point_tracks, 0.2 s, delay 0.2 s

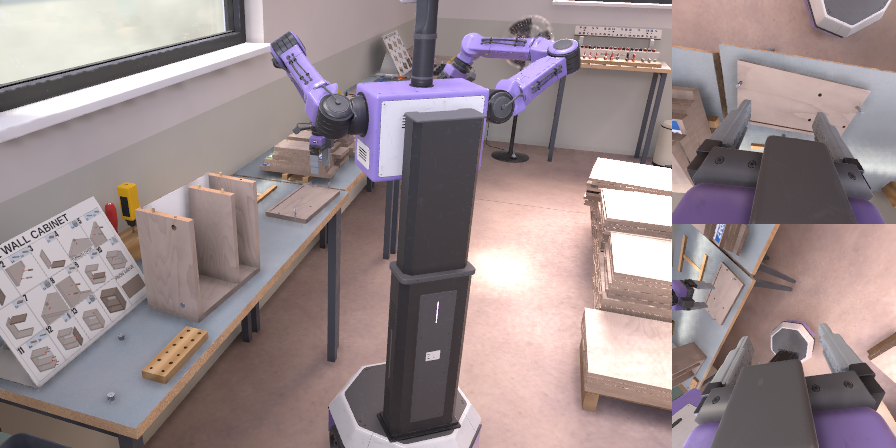R 385 -450 2150, -42 78 46, 81 10 57, 94. L -56 -209 2165, -1 91 42, -37 39 -84, 89. Base. Camera 1663, 1 -91 -42
0: (458.4, 68.8, 2.095)
1: (429.9, 95.2, 2.118)
2: (452.4, 102.1, 2.183)
10: (319.6, 133.7, 2.115)
11: (313.7, 170.4, 2.119)
12: (325.4, 161.1, 2.211)
base: (0.000, 0.000, 0.000)

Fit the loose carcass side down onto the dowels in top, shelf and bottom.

0: (458.4, 68.8, 2.095)
1: (429.9, 95.3, 2.118)
2: (452.4, 102.1, 2.183)
10: (297.8, 153.2, 2.133)
11: (291.5, 189.5, 2.138)
12: (304.8, 179.7, 2.229)
